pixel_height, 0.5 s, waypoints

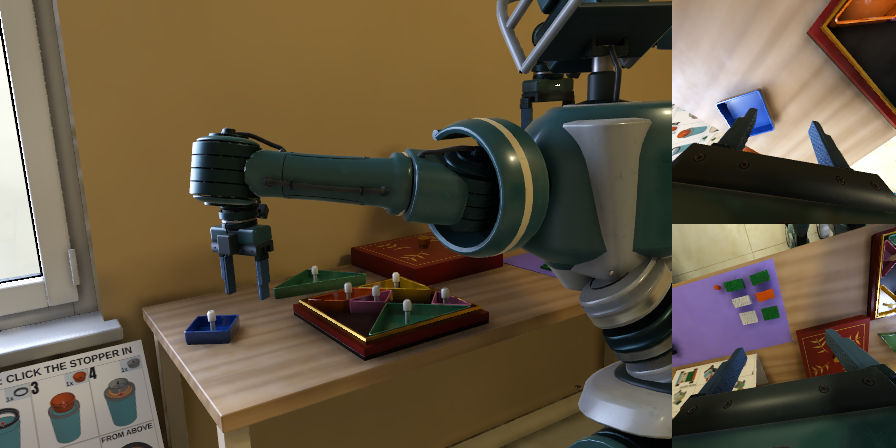R 463 84 1277, 0 100 0, -88 0 -48, 110. L -184 316 1012, 1 100 0, 83 -1 -56, 72. Base. Camera 404, -1 20 98, 100 6 0

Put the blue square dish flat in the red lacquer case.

R546134321 L209299071500464501500 B499500500
